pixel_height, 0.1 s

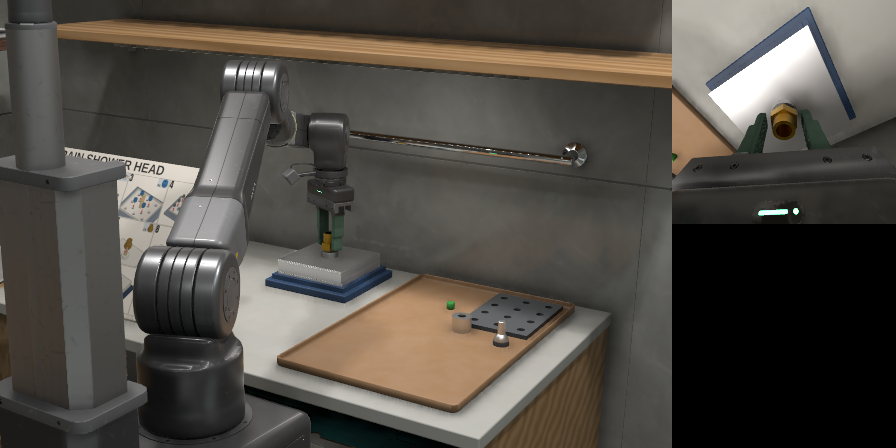R -7 590 1960, 0 100 -1, -52 1 86, 43. Base. Camera 677, 0 27 96, 100 -1 0

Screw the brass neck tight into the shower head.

R329240087501500500460 B500500500
